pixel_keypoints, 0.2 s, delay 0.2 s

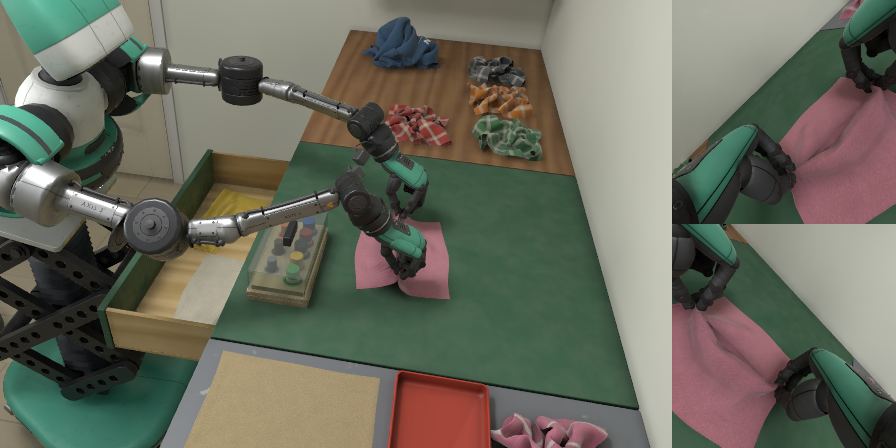R 122 90 1151, -4 79 61, 99 -3 11, 0, tips 18 45 121, 24 58 125, 5 53 124, -10 43 56, -22 42 51. L 151 -26 1300, -2 80 60, -95 -20 23, 0, tips 16 -33 123, 22 -46 124, 6 -43 123, -10 -43 56, -22 -42 51. Base. Camera 1643, 5 -79 -60

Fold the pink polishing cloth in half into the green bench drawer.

R570474484559551485569550485t501517492i497486495m500490495r500500500l501499500 L574394486t502476491i497512494m499509494r500500500l500501501 B500500500
